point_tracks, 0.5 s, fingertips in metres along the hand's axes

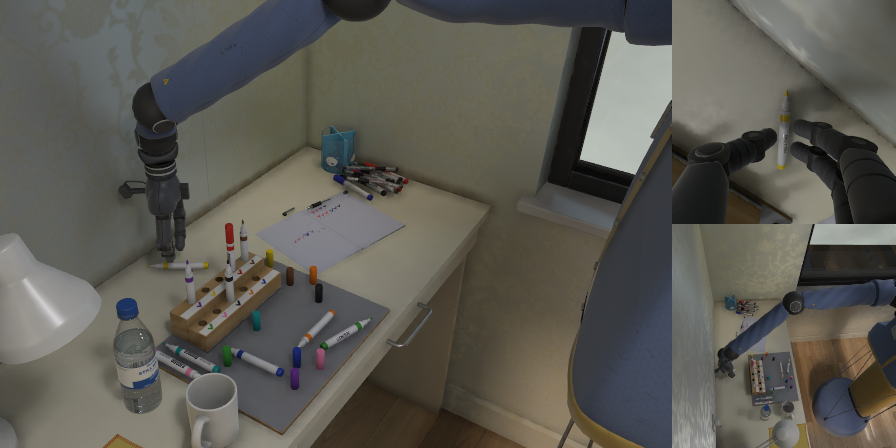R -347 49 1465, -2 83 55, -5 -56 83, 16, tips 0 -20 177, 15 19 178, -15 19 178. Base. Camera 922, 3 -83 -56
0: (163.7, 197.7, 1.398)
1: (168.8, 251.5, 1.450)
2: (171.3, 241.3, 1.480)
3 thumb: (0.000, -0.020, 0.177)
4 index: (0.015, 0.019, 0.178)
5 middle: (-0.015, 0.019, 0.178)
base: (0.000, 0.000, 0.000)

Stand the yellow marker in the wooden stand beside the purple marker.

0: (166.7, 212.7, 1.421)
1: (172.0, 265.2, 1.472)
2: (174.4, 255.1, 1.502)
3 thumb: (0.000, -0.020, 0.176)
4 index: (0.015, 0.018, 0.178)
5 middle: (-0.015, 0.018, 0.178)
